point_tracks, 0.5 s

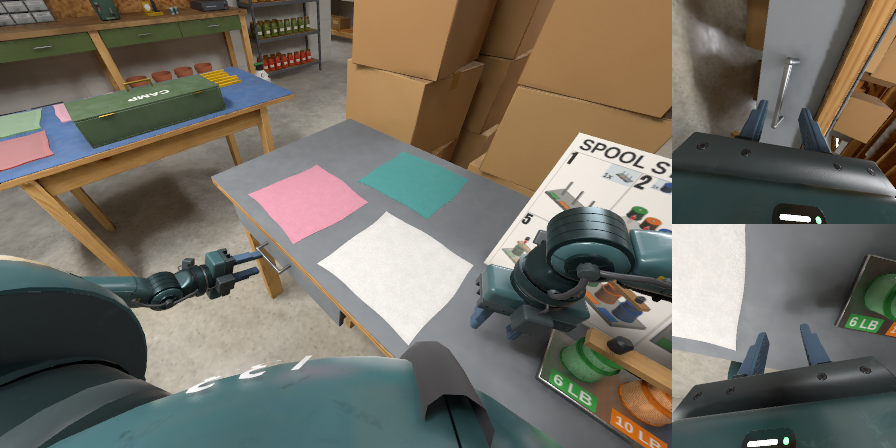R 257 164 415, 0 69 73, 95 23 -22, 45. L -212 103 672, 67 -16 72, 29 -84 -46, 44. Base. Head 18 46. Camera 1285, 0 -70 -72
0: (535.7, 286.9, 0.328)
1: (472.3, 318.1, 0.422)
2: (515.6, 330.8, 0.408)
10: (206.9, 276.5, 0.586)
11: (256.0, 252.8, 0.658)
12: (252.4, 271.4, 0.687)
base: (0.000, 0.000, 0.000)
head: (0.320, 0.799)

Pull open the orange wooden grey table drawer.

10: (219.5, 274.1, 0.605)
11: (265.6, 252.5, 0.679)
12: (262.1, 268.4, 0.705)
